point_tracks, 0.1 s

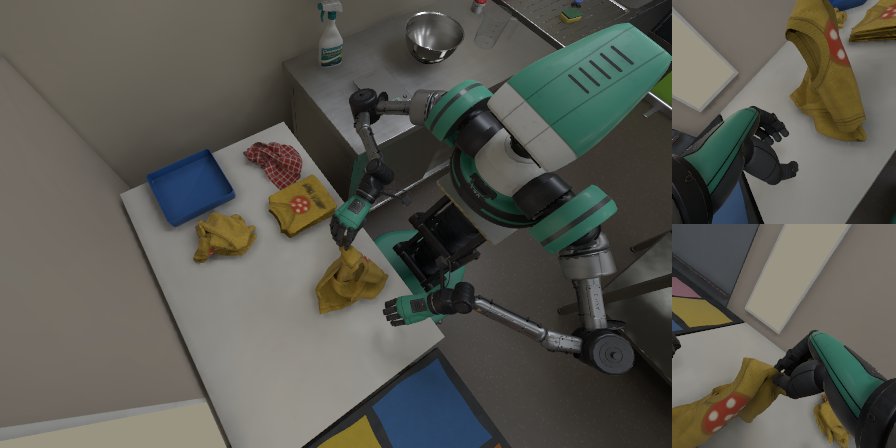R 28 57 923, -24 77 59, -56 39 -73, 0, tips 17 36 124, 23 51 126, 3 49 126, -13 47 122, -28 49 109. L 188 250 990, -14 36 92, 98 -9 19, 42, tips 15 -18 124, 21 -75 125, 4 -75 125, -12 -76 121, -28 -78 109. Base. Camera 1916, 5 -43 -90
0: (356.7, 209.4, 0.852)
1: (346.7, 241.7, 0.930)
2: (343.0, 244.8, 0.915)
3: (0.017, 0.036, 0.124)
4: (0.023, 0.051, 0.126)
5: (0.003, 0.049, 0.126)
6: (-0.013, 0.047, 0.122)
7: (-0.028, 0.049, 0.109)
10: (411.5, 300.2, 0.879)
11: (406.8, 304.4, 0.996)
12: (387.6, 307.2, 0.984)
13: (0.015, -0.018, 0.124)
14: (0.021, -0.075, 0.125)
15: (0.004, -0.075, 0.125)
16: (-0.012, -0.076, 0.121)
17: (-0.028, -0.078, 0.109)
base: (0.000, 0.000, 0.000)

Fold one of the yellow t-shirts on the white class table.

0: (358.4, 205.9, 0.835)
1: (347.1, 239.7, 0.910)
2: (343.4, 242.7, 0.895)
3: (0.019, 0.069, 0.108)
4: (0.018, 0.030, 0.116)
5: (0.005, 0.038, 0.121)
6: (-0.013, 0.048, 0.122)
10: (411.6, 300.2, 0.879)
11: (406.8, 304.4, 0.996)
12: (387.6, 307.2, 0.984)
14: (0.021, -0.076, 0.125)
16: (-0.012, -0.075, 0.122)
